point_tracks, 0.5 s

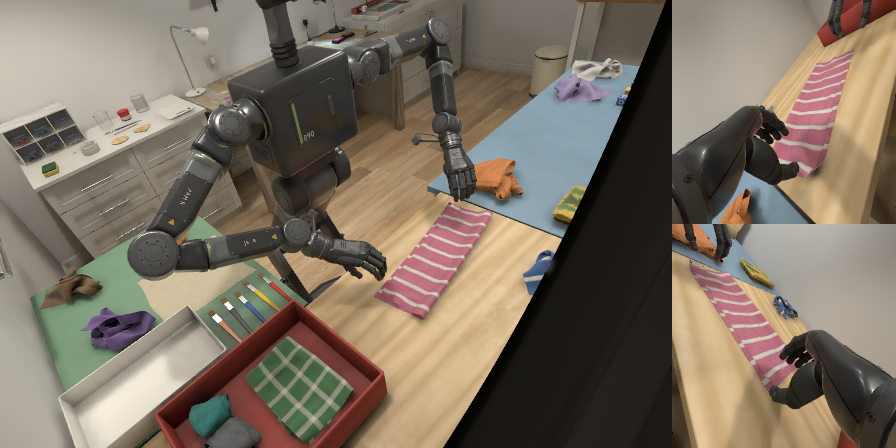R 86 122 999, 48 69 54, 87 -30 -39, 45, tips 14 17 124, 21 77 125, 4 78 125, -13 78 121, -28 80 109. L 365 -91 1184, 18 92 34, 3 -35 94, 46, tips 15 -16 124, 21 -77 126, 4 -78 125, -13 -78 122, -27 -80 109. Base. Camera 1619, -17 -75 -64
0: (346.8, 239.2, 0.934)
1: (357.1, 273.5, 1.012)
2: (380.0, 267.0, 0.986)
3: (0.014, 0.017, 0.124)
4: (0.021, 0.077, 0.125)
5: (0.004, 0.078, 0.125)
6: (-0.013, 0.078, 0.121)
7: (-0.028, 0.080, 0.109)
10: (451.3, 154.8, 1.143)
11: (451.5, 190.4, 1.215)
12: (457.2, 196.4, 1.153)
13: (0.015, -0.016, 0.124)
14: (0.021, -0.077, 0.126)
15: (0.004, -0.078, 0.125)
16: (-0.013, -0.078, 0.122)
17: (-0.027, -0.080, 0.109)
base: (0.000, 0.000, 0.000)

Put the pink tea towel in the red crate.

0: (361.9, 238.3, 0.921)
1: (368.1, 273.9, 0.999)
2: (394.3, 264.9, 0.979)
3: (0.015, 0.013, 0.124)
4: (0.021, 0.080, 0.125)
5: (0.004, 0.081, 0.125)
6: (-0.013, 0.081, 0.121)
7: (-0.028, 0.083, 0.109)
10: (451.9, 157.4, 1.129)
11: (451.5, 192.7, 1.206)
12: (454.6, 200.2, 1.140)
13: (0.015, -0.013, 0.124)
14: (0.021, -0.080, 0.126)
15: (0.004, -0.081, 0.125)
16: (-0.013, -0.081, 0.122)
17: (-0.027, -0.083, 0.109)
